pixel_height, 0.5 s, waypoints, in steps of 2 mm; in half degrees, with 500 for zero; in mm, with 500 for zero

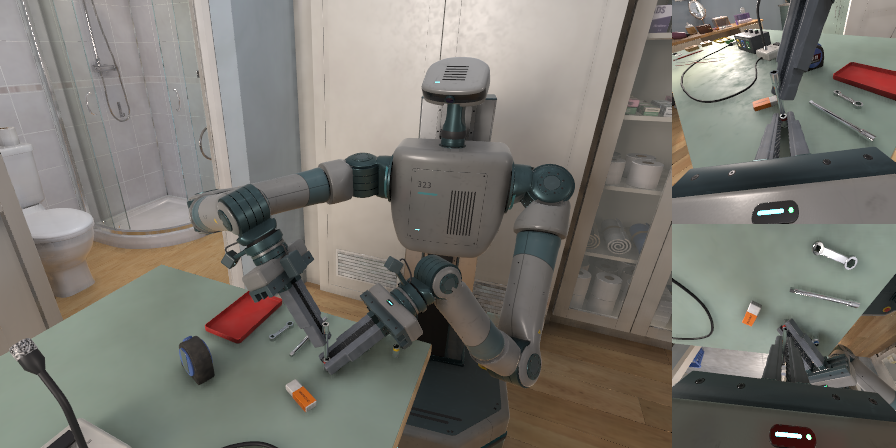R -33 461 540, 48 84 -24, 46 -1 89, 7. L -17 517 538, -81 45 -38, -43 0 90, 14. Camera 1334, 0 41 91, 100 1 0

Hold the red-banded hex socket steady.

R320339433500495500493 L329360409500500500486
